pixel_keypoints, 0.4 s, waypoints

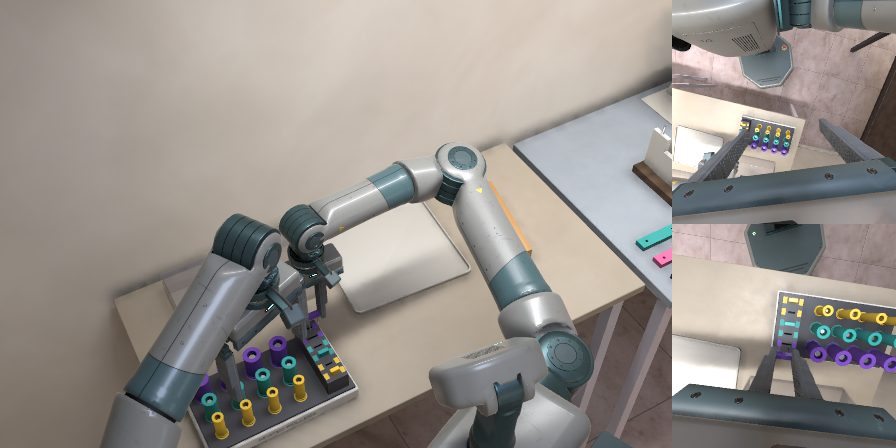R -47 183 1722, 5 68 74, -89 36 -28, 27. L -102 203 1262, 4 67 74, -65 58 -49, 128. Base. Camera 1550, -4 -68 -74

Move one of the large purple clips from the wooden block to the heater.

R470587505482636504466647506 L423630500 B500500500
